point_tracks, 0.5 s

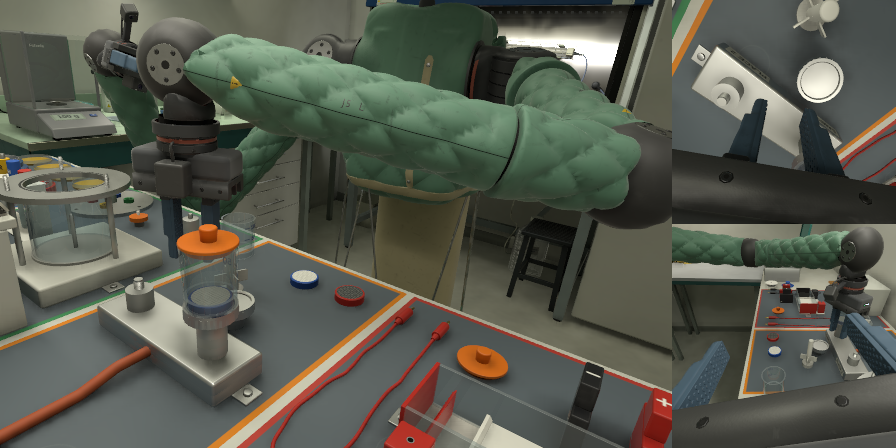R -286 -254 745, 76 39 -51, -56 0 -83, 110. L -172 29 522, -7 93 35, 99 12 -12, 32. Camera 333, 7 -93 -35
0: (131.5, 61.3, 0.806)
1: (199.1, 85.1, 0.799)
2: (132.4, 63.3, 0.691)
10: (187.0, 148.3, 0.480)
11: (212.8, 250.1, 0.519)
12: (172.0, 244.8, 0.525)

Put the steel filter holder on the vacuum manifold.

0: (131.9, 61.0, 0.806)
1: (199.4, 85.0, 0.799)
2: (132.7, 63.0, 0.691)
10: (227.7, 190.1, 0.509)
11: (265.4, 285.8, 0.545)
12: (194.6, 275.9, 0.557)
